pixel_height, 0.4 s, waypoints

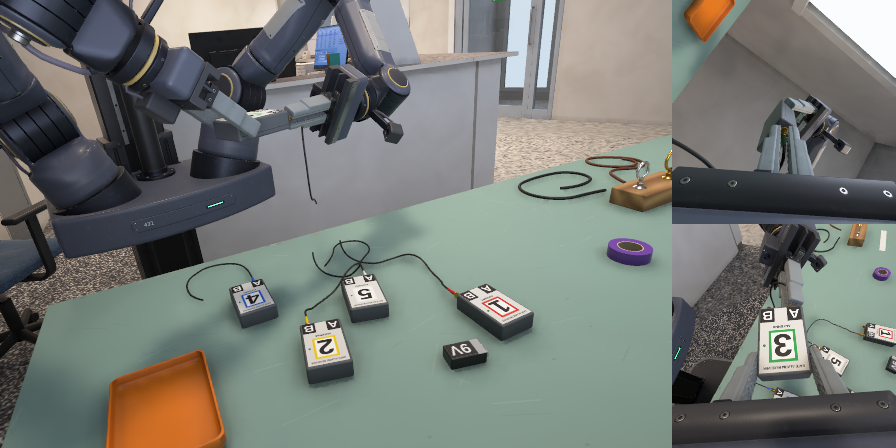R -140 85 540, 50 66 57, 75 0 -66, 54. L -69 91 597, -66 0 -75, 38 -86 -34, 7. Camera 362, -4 40 92, 100 9 0

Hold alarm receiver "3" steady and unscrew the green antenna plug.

R232123278500500500490 L292115272500500499515
